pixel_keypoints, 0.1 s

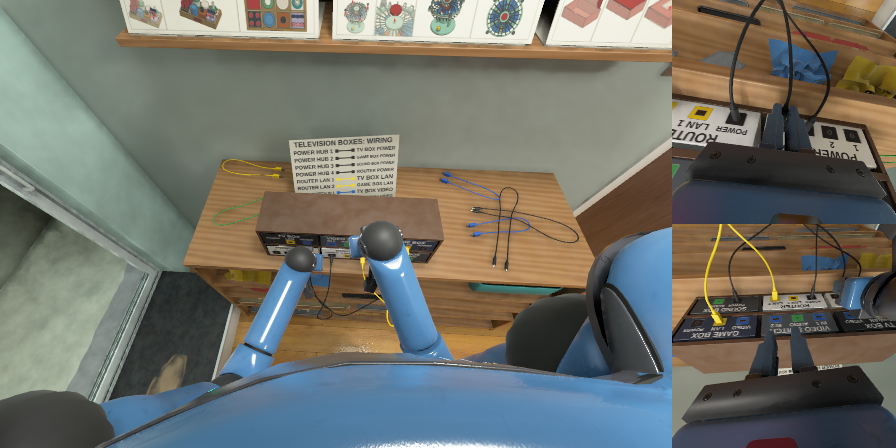R 74 65 720, -4 16 99, -99 10 -6, 21. L -84 128 900, 2 16 99, -100 -5 3, 10. Base. Camera 873, 0 -53 -85

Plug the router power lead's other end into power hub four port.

R534530500 L469555500470556500476556500
